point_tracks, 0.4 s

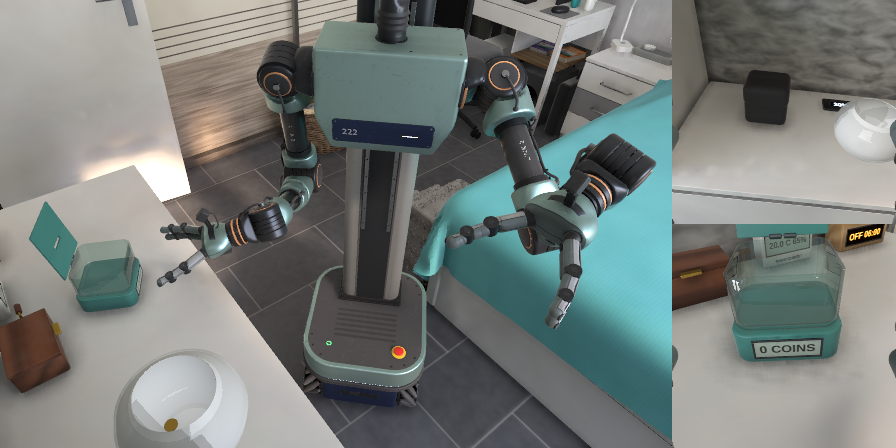R -369 68 1043, -95 31 4, -18 -66 73, 126, tips 0 -75 145, 12 74 147, -12 74 147. L 206 61 585, -75 59 -29, -63 -54 55, 126, tips 0 75 146, 12 -74 147, -12 -74 147. Camera 836, 1 -75 -66
0: (217.6, 237.4, 1.038)
1: (163.2, 279.0, 0.989)
2: (168.3, 231.8, 1.096)
3: (0.000, -0.075, 0.145)
4: (0.012, 0.074, 0.147)
5: (-0.012, 0.074, 0.147)
10: (563.4, 215.1, 0.620)
11: (456.9, 239.0, 0.625)
12: (556.2, 310.7, 0.545)
13: (0.000, 0.075, 0.146)
14: (0.012, -0.074, 0.147)
15: (-0.012, -0.074, 0.147)

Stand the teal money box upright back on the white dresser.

0: (218.7, 237.0, 1.039)
1: (164.3, 278.5, 0.990)
2: (169.3, 231.5, 1.097)
3: (0.000, -0.076, 0.145)
4: (0.012, 0.075, 0.147)
5: (-0.012, 0.073, 0.147)
10: (562.6, 215.1, 0.620)
11: (456.1, 239.0, 0.625)
12: (555.3, 310.6, 0.545)
